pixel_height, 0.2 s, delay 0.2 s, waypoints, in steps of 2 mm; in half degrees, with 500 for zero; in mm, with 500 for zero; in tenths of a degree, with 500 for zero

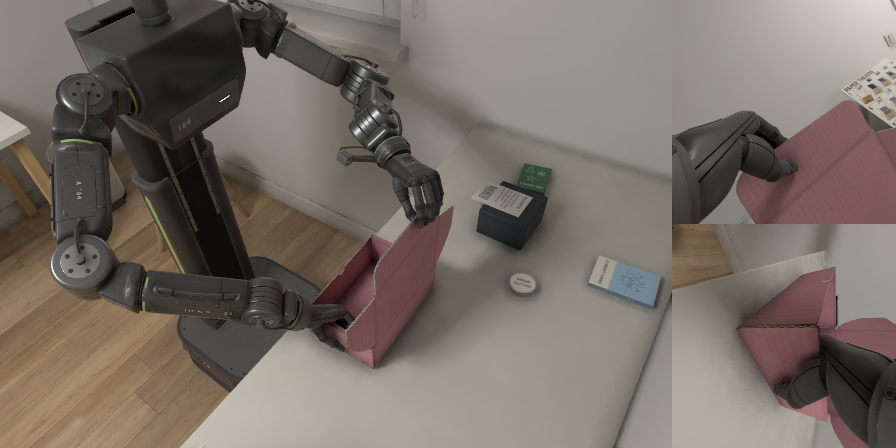R -65 843 509, 41 80 -43, 65 7 76, 4, tips 11 32 102, 20 48 104, 3 49 104, -10 49 101, -23 48 92. L 84 591 583, 15 78 -60, -50 59 64, 5, tips 13 -29 105, 18 -48 106, 4 -45 104, -11 -42 102, -24 -44 92. Base. Camera 1665, -7 71 70, 100 9 0

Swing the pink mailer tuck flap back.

R342346407500499500496t507530483i497485493m501493497r500499499l500499500 L418221536500500500495t502473488i499516493m500505497r500501500l500500500 B500500500
